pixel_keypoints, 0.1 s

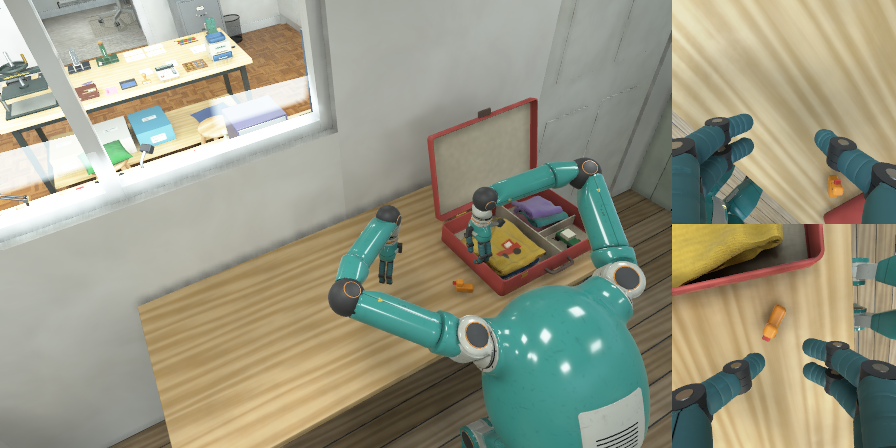R 456 98 1518, 8 73 68, 34 62 -71, 32, tips 0 -25 145, 12 24 147, -12 24 146. L 168 154 1486, 8 73 68, 25 -67 70, 52, tips 0 35 145, 12 -34 147, -12 -34 147. Base. Camera 1334, -9 -74 -67

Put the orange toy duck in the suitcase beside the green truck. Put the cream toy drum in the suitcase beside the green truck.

R642504500632534503642552498t500500500i500500500m500500500 L551531500553556503549584498t500500500i500500500m500500500 B498530446
